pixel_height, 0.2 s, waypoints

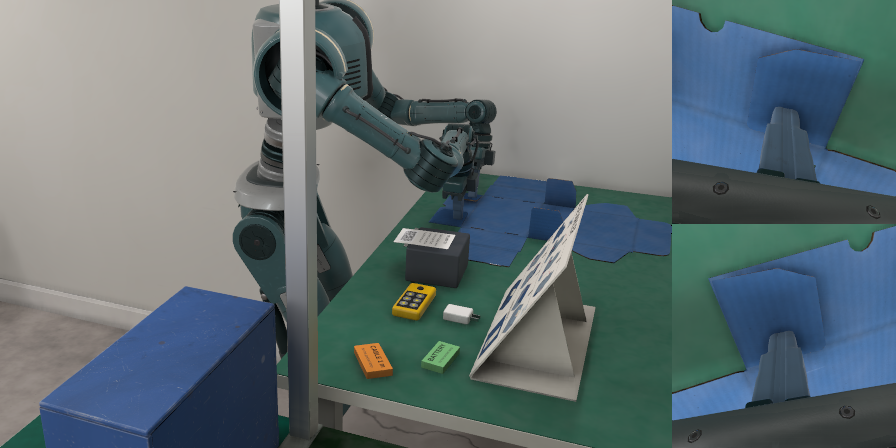R 298 733 1813, 9 98 19, 38 -21 90, 0. L 356 732 1957, -7 98 -19, 37 20 91, 0. Base. Camera 753, 0 39 92, 100 0 0

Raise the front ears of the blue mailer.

R457209031500500500540 L473187032500500500540 B500500500
